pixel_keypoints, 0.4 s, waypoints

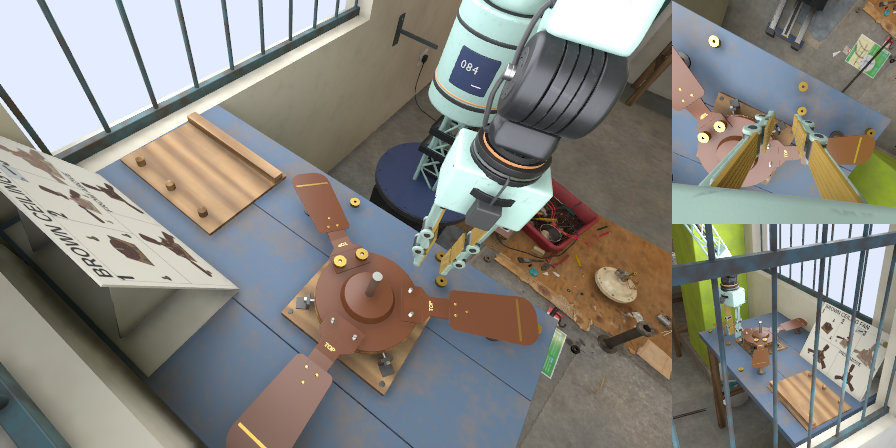R 178 59 619, -13 58 80, 94 32 -8, 37. Camera 610, 12 -58 -81

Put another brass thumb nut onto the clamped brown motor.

R642512558599558549627571550
